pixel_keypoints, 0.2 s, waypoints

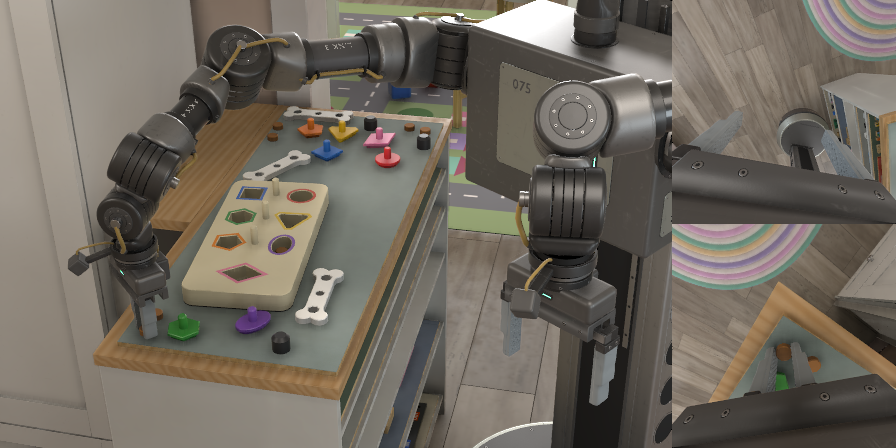R -293 156 1724, 3 86 51, -52 -42 74, 21. L 239 156 1228, 4 86 51, -66 -36 66, 110. Base. Camera 1024, -4 -86 -51

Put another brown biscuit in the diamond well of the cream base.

R306516495321625495311607493 L723574500 B500500500
